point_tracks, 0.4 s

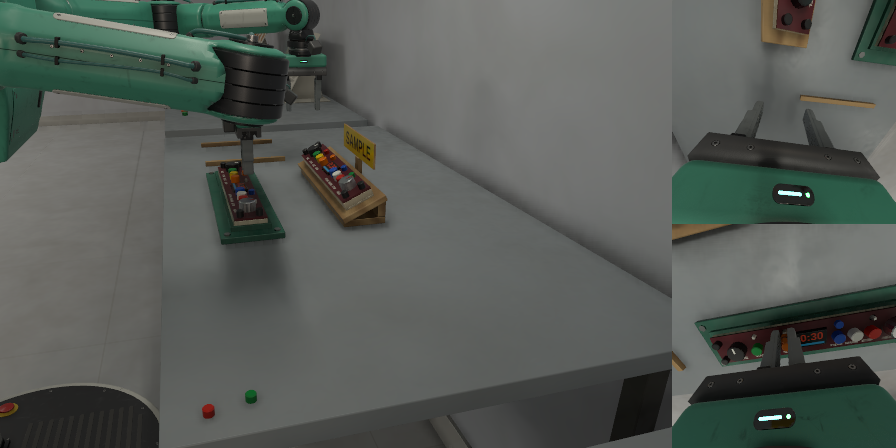R -182 -117 1141, -1 93 37, 27 36 -89, 11. L -81 -292 1360, 0 93 38, -98 8 -20, 60. Base. Camera 1179, 0 -93 -37
0: (244.0, 107.8, 1.097)
1: (245.8, 164.2, 1.155)
2: (247.7, 168.2, 1.127)
10: (301.0, 53.6, 1.315)
11: (286.0, 105.0, 1.352)
12: (318.0, 103.8, 1.368)
base: (0.000, 0.000, 0.000)

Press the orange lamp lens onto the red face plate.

0: (244.1, 119.3, 1.106)
1: (246.8, 175.5, 1.159)
2: (248.0, 178.2, 1.141)
10: (300.9, 53.5, 1.314)
11: (285.9, 104.9, 1.352)
12: (317.9, 103.7, 1.368)
